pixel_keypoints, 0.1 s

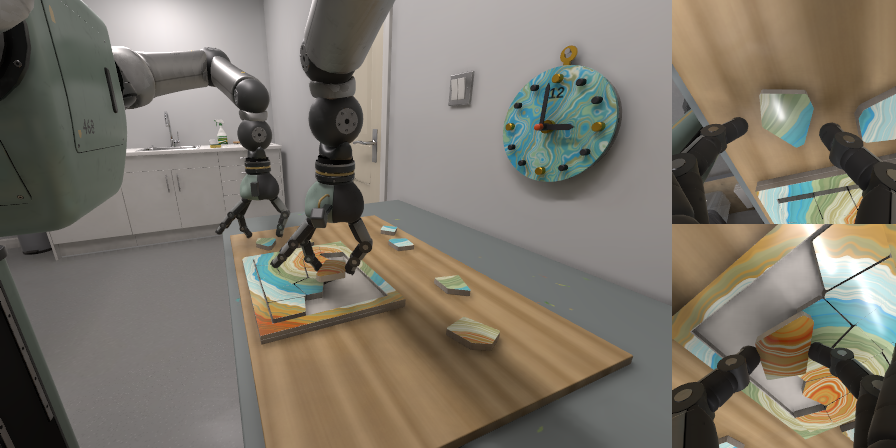R -4 67 517, -2 92 39, -99 -8 15, 38, tips 0 -29 145, 23 95 136, 0 27 147, -23 95 136. L -182 18 761, 1 95 30, 100 -1 0, 59, tips 0 39 145, 23 -102 129, 0 -38 147, -23 -102 129. Base. Camera 305, -2 -95 -31

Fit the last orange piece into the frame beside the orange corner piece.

R500449586508547574489536597t500504499i500502499m500495499r500502499 L424442502445511502411512502t500500500i500500500m500500500r500501501 B500500500
